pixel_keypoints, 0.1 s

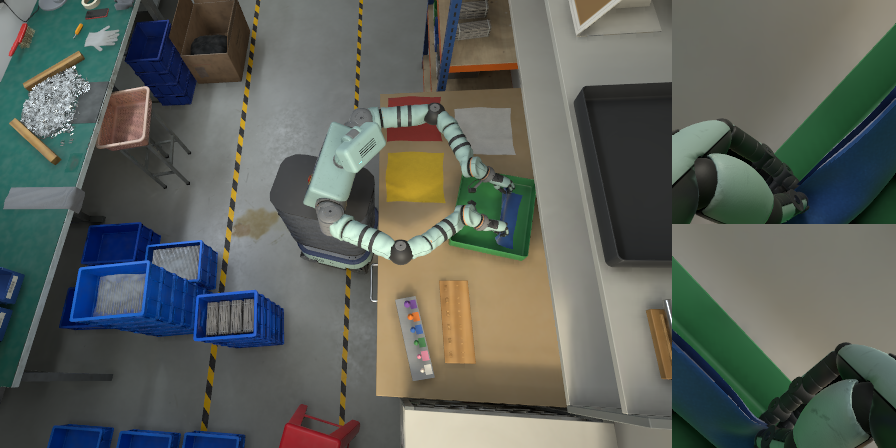R 651 35 1548, 50 42 76, 82 5 -57, 0, tips 12 26 104, 18 37 104, 4 38 104. L 693 -132 1611, 50 42 76, -82 -5 57, 0, tips 14 -36 103, 16 -48 105, 5 -45 104. Base. Camera 1592, -13 -36 -92

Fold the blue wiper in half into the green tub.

R656493506658512506663513507t504532484i496480488m501490494 L660429505663451506668451506t502473485i500519491m500509496 B500500500
